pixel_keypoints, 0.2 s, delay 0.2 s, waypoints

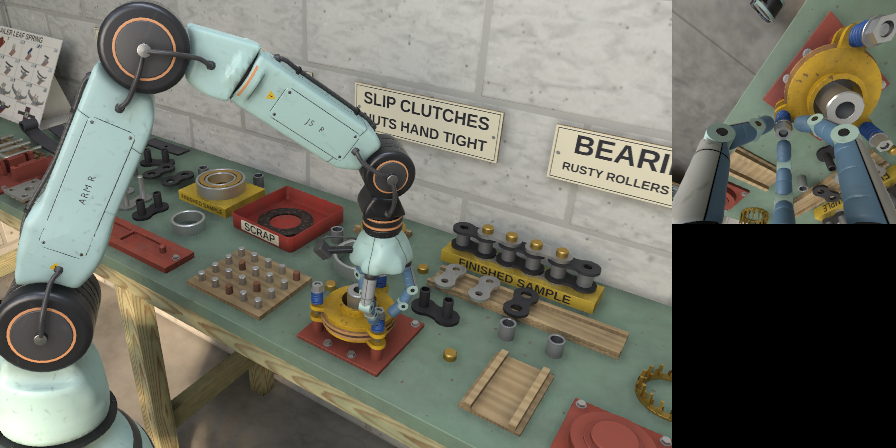R 69 137 972, 0 87 49, 45 -44 77, 27, tips 0 -21 147, 19 11 147, -19 11 147. Base. Camera 707, 0 -87 -49

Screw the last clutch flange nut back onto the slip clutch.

R545529500543634504541616494t500509500i494495500m508495500 B500501500
